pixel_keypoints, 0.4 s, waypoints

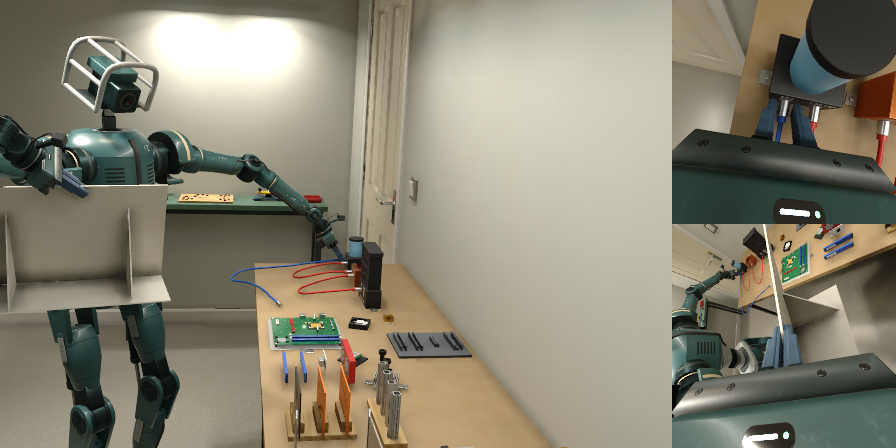R -554 -73 1420, 51 48 71, 28 69 -67, 3. L 21 132 2524, 51 82 26, 13 22 -97, 21. Base. Camera 740, 5 -97 -23

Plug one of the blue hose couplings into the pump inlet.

R201402501247444499247451502 L487511500504550504503548496 B500500500
